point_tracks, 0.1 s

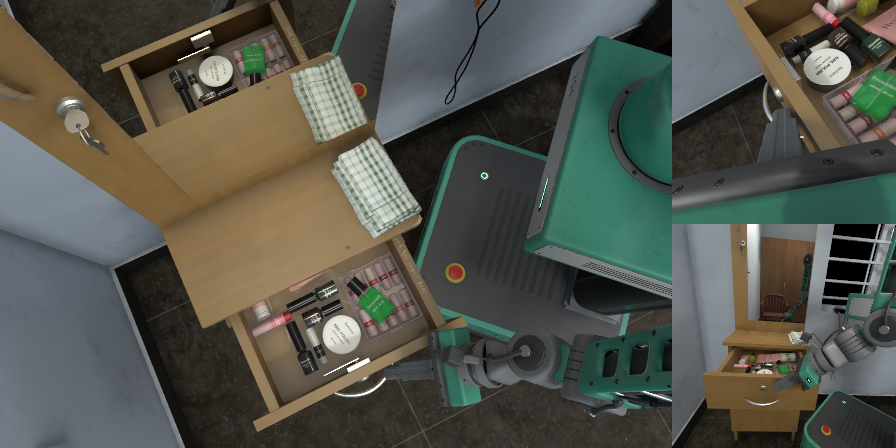R 97 249 909, -70 26 67, -13 -96 23, 0. Camera 1550, 0 -22 -98
0: (453.2, 365.4, 0.829)
1: (393.8, 377.2, 0.907)
2: (391.9, 364.9, 0.912)

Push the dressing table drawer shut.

0: (446.9, 353.9, 0.834)
1: (386.9, 361.7, 0.913)
2: (386.2, 349.4, 0.918)
